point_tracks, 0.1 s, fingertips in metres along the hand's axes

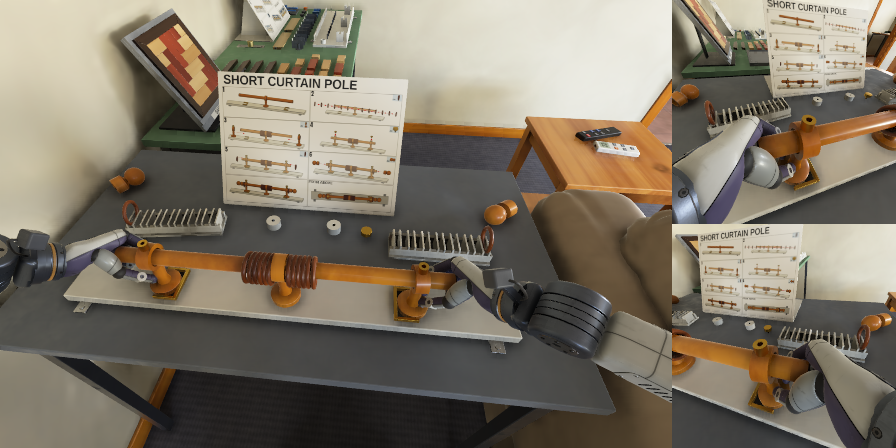R 156 125 580, -64 48 60, 10 -72 69, 10, tips 15 34 124, 24 60 125, 6 60 125, -10 40 66, -22 39 60. L -342 88 615, 64 58 51, -11 72 -68, 11, tips 15 -34 125, 24 -60 125, 7 -60 125, -10 -40 66, -21 -39 59. Base. Camera 560, 0 -69 -72
0: (485.6, 266.8, 0.508)
1: (424.1, 301.6, 0.570)
2: (422.8, 286.6, 0.591)
3 thumb: (0.015, 0.034, 0.124)
4 index: (0.024, 0.060, 0.125)
5 middle: (0.006, 0.060, 0.125)
6 ring: (-0.010, 0.040, 0.066)
7 little: (-0.022, 0.039, 0.060)
10: (86.7, 234.3, 0.554)
11: (148.2, 277.1, 0.604)
12: (156.3, 263.4, 0.626)
13 thumb: (0.015, -0.034, 0.125)
14 index: (0.024, -0.060, 0.125)
15 middle: (0.007, -0.060, 0.125)
16 ring: (-0.010, -0.040, 0.066)
17 little: (-0.021, -0.039, 0.059)
base: (0.000, 0.000, 0.000)

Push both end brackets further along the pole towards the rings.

0: (506.0, 267.8, 0.507)
1: (443.2, 310.0, 0.559)
2: (439.3, 281.0, 0.599)
3 thumb: (0.015, 0.018, 0.124)
4 index: (0.023, 0.072, 0.125)
5 middle: (0.006, 0.072, 0.125)
6 ring: (-0.010, 0.040, 0.067)
7 little: (-0.021, 0.039, 0.060)
10: (70.4, 232.5, 0.557)
11: (128.7, 281.7, 0.598)
12: (145.0, 256.2, 0.638)
13 thumb: (0.015, -0.017, 0.124)
14 index: (0.024, -0.072, 0.125)
15 middle: (0.007, -0.072, 0.125)
16 ring: (-0.010, -0.040, 0.067)
17 little: (-0.021, -0.040, 0.060)
